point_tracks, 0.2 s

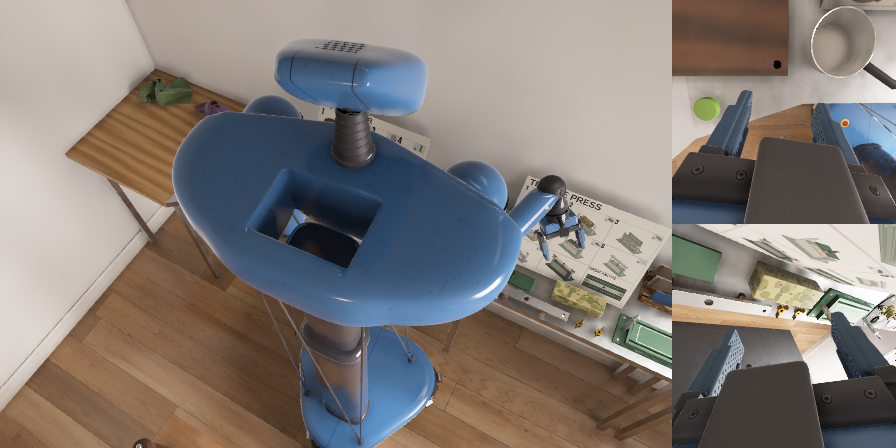R 680 76 1526, 37 78 50, 93 -34 -15, 94. L -237 -187 1821, 26 29 92, 76 52 -38, 64. Base. Camera 1549, -6 -53 -85
0: (556.3, 216.8, 1.466)
1: (543.7, 254.9, 1.534)
2: (581.6, 242.1, 1.517)
10: (254.9, 157.0, 1.711)
11: (277.2, 176.4, 1.805)
12: (260.4, 165.0, 1.837)
base: (0.000, 0.000, 0.000)

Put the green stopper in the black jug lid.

0: (556.3, 216.9, 1.466)
1: (543.8, 255.0, 1.534)
2: (581.6, 242.1, 1.517)
10: (240.9, 157.8, 1.722)
11: (263.6, 176.0, 1.820)
12: (246.1, 165.6, 1.849)
